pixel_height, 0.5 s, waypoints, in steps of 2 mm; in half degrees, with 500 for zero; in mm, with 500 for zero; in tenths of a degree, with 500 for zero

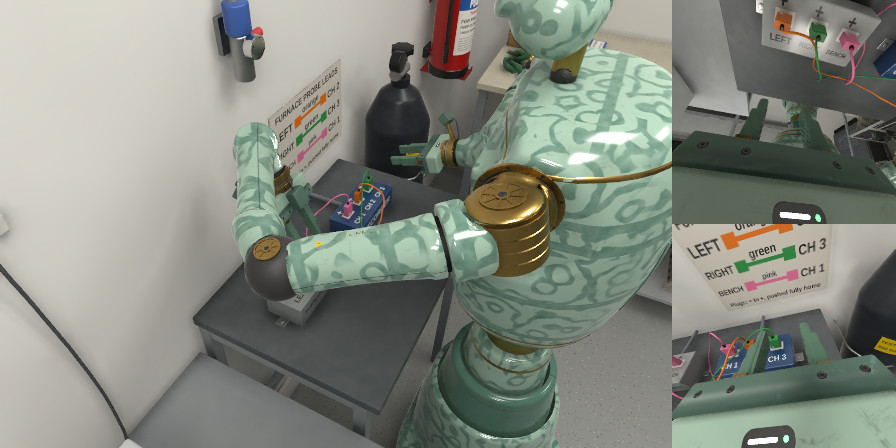R 150 766 1076, -83 33 44, 47 0 88, 44. L -68 716 729, 41 89 -21, 47 -1 88, 44. Base. Camera 1708, -1 68 73, 100 2 0

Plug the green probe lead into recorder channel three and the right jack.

R404147477504500507500 L311238503499500499500 B500500500
